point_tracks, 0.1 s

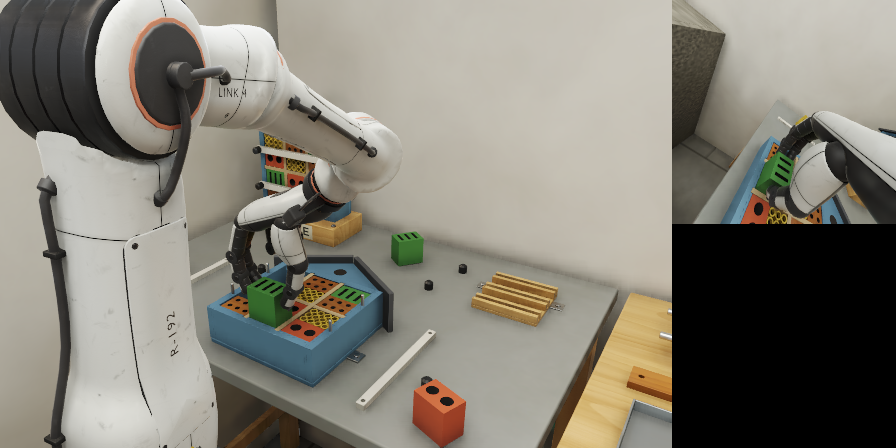R -105 100 899, -7 88 47, -80 -32 50, 51, tips 21 28 177, 33 101 178, 9 101 178, -15 61 79, -31 60 72. Base. Camera 1384, -2 -92 -39
0: (268.5, 219.0, 0.844)
1: (284.8, 296.2, 0.882)
2: (250.6, 278.7, 0.917)
3: (0.021, 0.028, 0.177)
4: (0.033, 0.101, 0.178)
5: (0.009, 0.101, 0.178)
6: (-0.015, 0.061, 0.079)
7: (-0.031, 0.060, 0.072)
base: (0.000, 0.000, 0.000)

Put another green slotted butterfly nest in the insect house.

0: (268.6, 222.7, 0.845)
1: (281.3, 297.7, 0.887)
2: (254.2, 283.8, 0.915)
3: (0.022, 0.044, 0.174)
4: (0.033, 0.093, 0.176)
5: (0.009, 0.095, 0.176)
6: (-0.014, 0.061, 0.079)
7: (-0.031, 0.059, 0.073)
